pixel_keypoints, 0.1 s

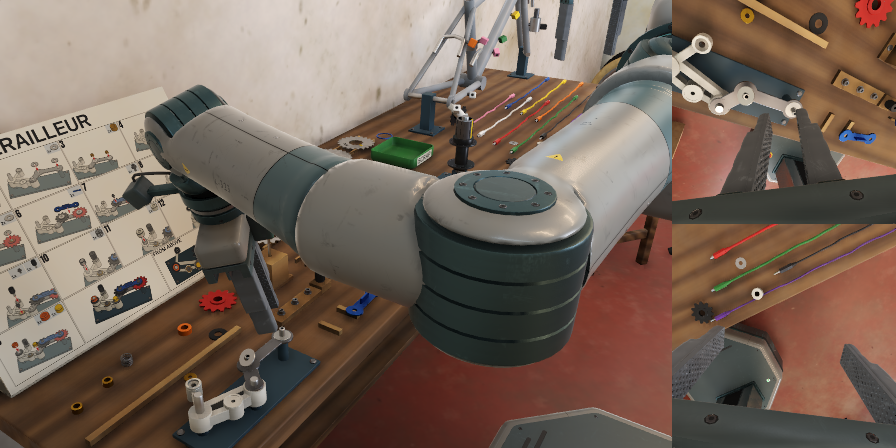R 556 -384 1417, 0 89 46, 93 -17 33, 128. L -85 106 768, 21 75 63, -3 -63 77, 28. Base. Camera 1323, 0 -89 -46

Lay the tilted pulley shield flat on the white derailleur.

R756158500 L366554457408623473420664476 B500500500
